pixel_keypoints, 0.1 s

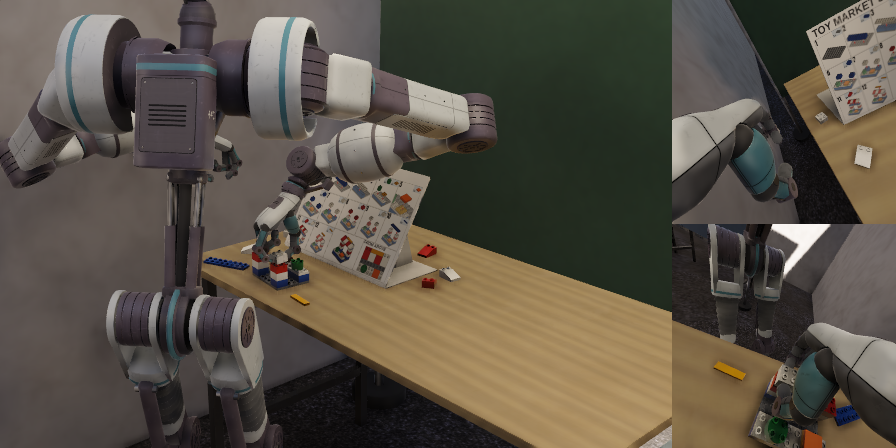R -144 92 2092, 7 97 22, -83 17 -53, 14, tips 24 33 134, 27 80 135, 9 56 79. L -337 -125 2424, 6 98 21, -75 18 -64, 24, tips 24 -27 133, 25 -88 135, 9 -55 92. Base. Camera 826, 0 -95 -32

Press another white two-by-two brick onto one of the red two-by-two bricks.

R438487501446556499438558503t502513494i502489496m500500500 L380373500376436499391433501t500500500i500500500m500500500 B500500500
